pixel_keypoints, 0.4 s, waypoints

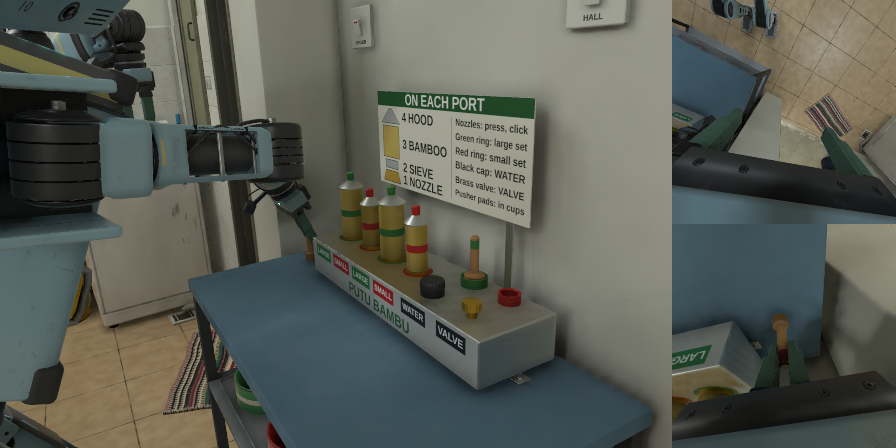R -63 22 1244, 44 78 45, -45 -24 86, 13. L -441 -224 1187, 6 95 31, -66 -19 73, 110. Base. Camera 463, -7 -95 -30

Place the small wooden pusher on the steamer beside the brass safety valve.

R449401453476467459473465451 B500500500
